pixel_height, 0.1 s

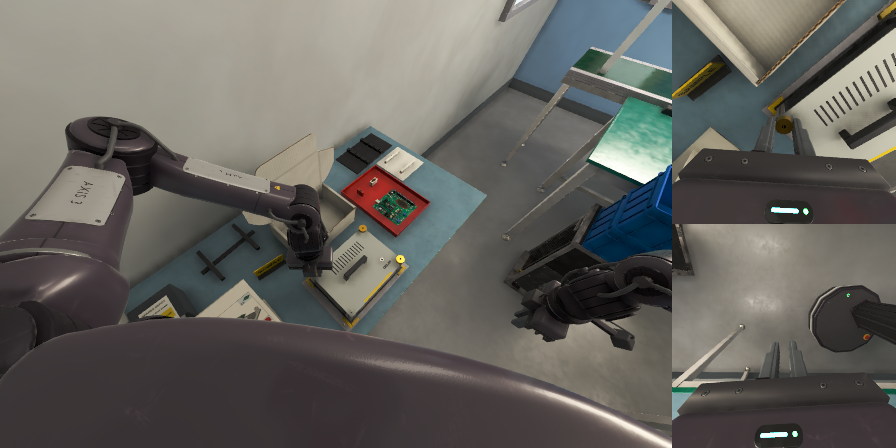R 437 609 113, -1 100 0, -63 -1 -77, 12. L -65 662 251, 0 100 -1, 100 0 -1, 23. Base. Head 10 58. Camera 741, 0 85 53, 100 0 0

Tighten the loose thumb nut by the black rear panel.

R519318132 L312270079501555500495 B500500500 E500500
